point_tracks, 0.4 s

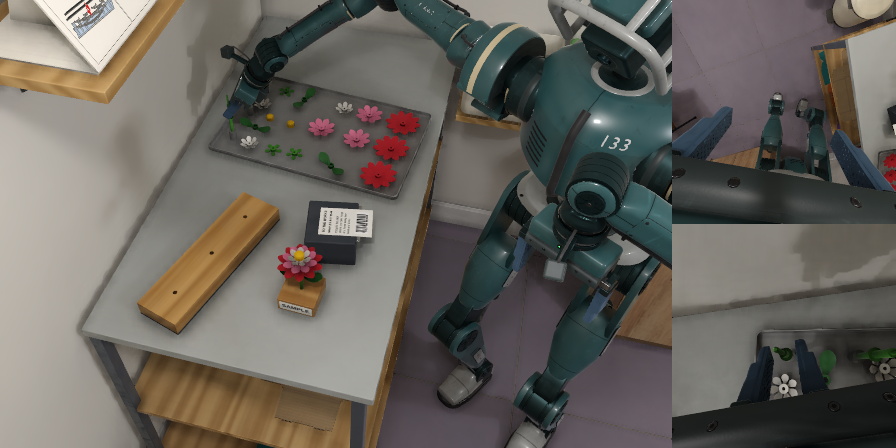R -259 -282 1681, -55 46 69, 17 -75 64, 26. L 309 89 970, 0 65 76, -69 -55 47, 110. Base. Camera 1197, 0 -65 -76
0: (252.4, 78.1, 1.598)
1: (227.0, 114.1, 1.666)
2: (232.0, 102.0, 1.696)
10: (576.4, 231.7, 0.878)
11: (516.5, 259.4, 1.000)
12: (593.5, 314.3, 0.939)
base: (0.000, 0.000, 0.000)

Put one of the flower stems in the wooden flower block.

0: (252.6, 78.4, 1.598)
1: (228.7, 110.9, 1.675)
2: (230.9, 105.6, 1.688)
10: (576.6, 231.9, 0.878)
11: (516.7, 259.6, 1.000)
12: (593.7, 314.5, 0.939)
